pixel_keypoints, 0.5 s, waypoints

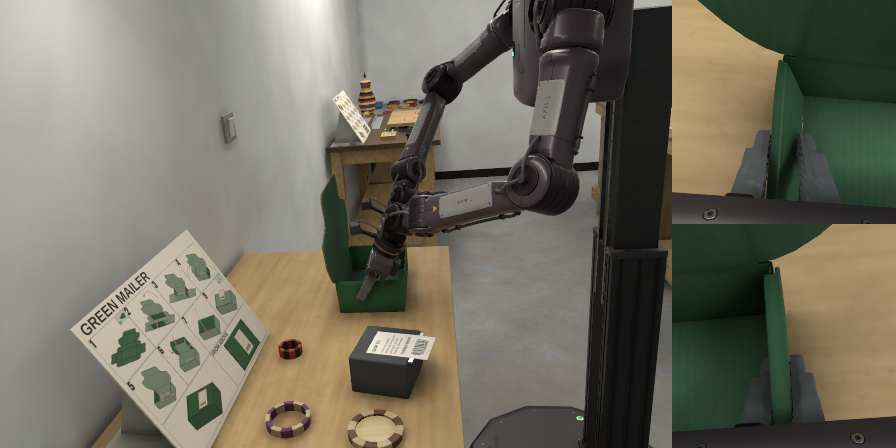R 98 107 1529, -41 83 37, 15 -34 93, 9. L 64 161 1307, -40 82 40, 15 -37 92, 20. Base. Camera 639, -11 -94 -33

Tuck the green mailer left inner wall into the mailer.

R556509505536563508536559502 L548553505526611497525618508 B500500500
